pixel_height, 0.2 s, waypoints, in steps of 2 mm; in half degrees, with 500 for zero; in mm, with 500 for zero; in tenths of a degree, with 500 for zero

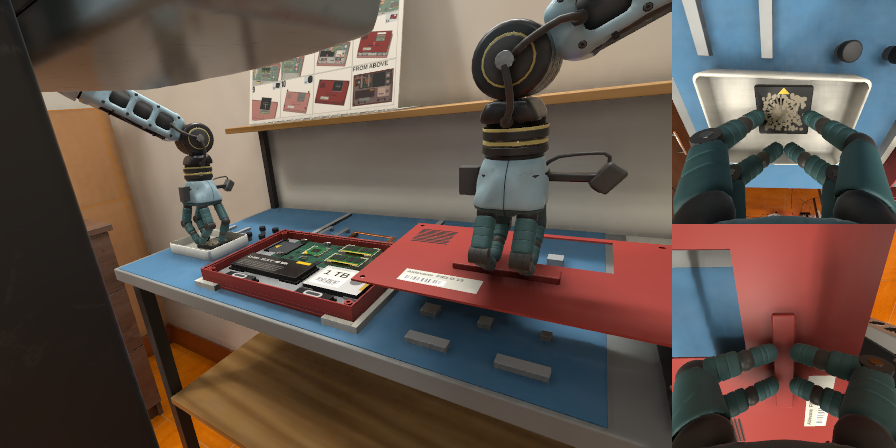R 173 196 368, 0 100 0, -57 0 -82, 9, tips 19 -13 108, 19 13 109, -19 13 109, -19 -13 109. L -323 243 775, -6 99 -9, 84 0 -55, 38, tips 18 26 130, 19 -27 131, -19 -8 126, -19 8 126. Base. Camera 1073, -3 30 95, 99 11 0

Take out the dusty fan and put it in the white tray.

R508273439500500500491t500516485i500478479m500478477r500522475 L206237415500500500485t500490497i500517495m500497501r500503501 B500500500
